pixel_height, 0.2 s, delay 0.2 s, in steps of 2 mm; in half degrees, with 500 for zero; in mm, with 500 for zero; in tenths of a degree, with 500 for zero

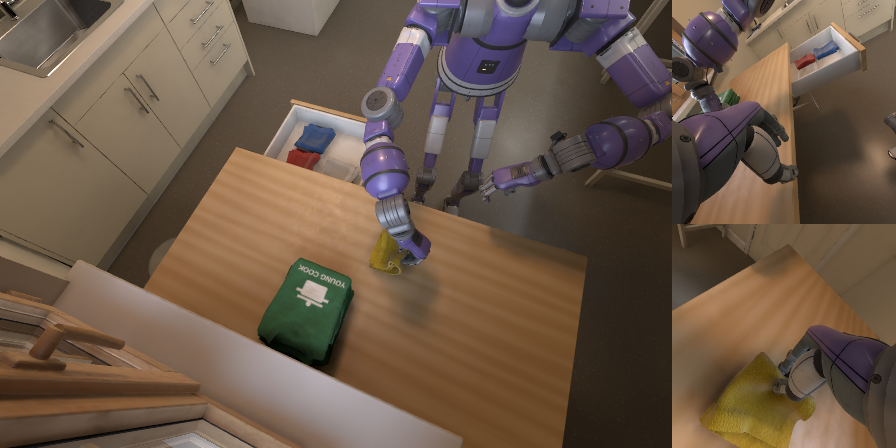R 128 945 361, -24 97 1, 90 23 -38, 5, tips 15 30 125, 21 49 125, 4 51 127, -13 48 122. L 390 883 514, 0 100 0, 100 0 -7, 40, tips 15 -19 124, 21 -75 125, 4 -74 125, -13 -75 121. Base. Camera 1816, -7 90 44, 100 8 0

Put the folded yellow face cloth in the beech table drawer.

R406239458503500499495t506548475i496472484m501483490r500499500 L496191466500500500499t500500500i501500500m500500500 B500500500
